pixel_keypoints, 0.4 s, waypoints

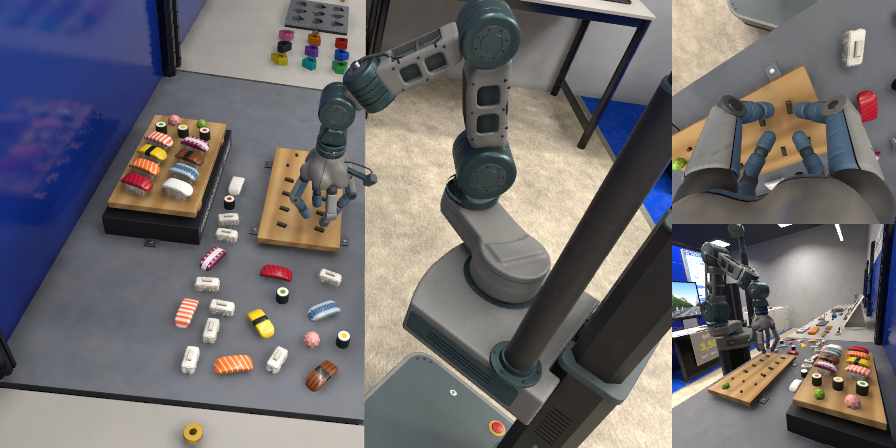R -33 -30 1197, -14 73 67, -96 8 -28, 42, tips 0 -30 158, 31 0 157, 0 31 158, -30 0 158. Base. Camera 1660, 13 -73 -67

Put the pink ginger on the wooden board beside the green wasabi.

R489494384497557395464566388t500500500i500500500m500500500r500500500 B500500500
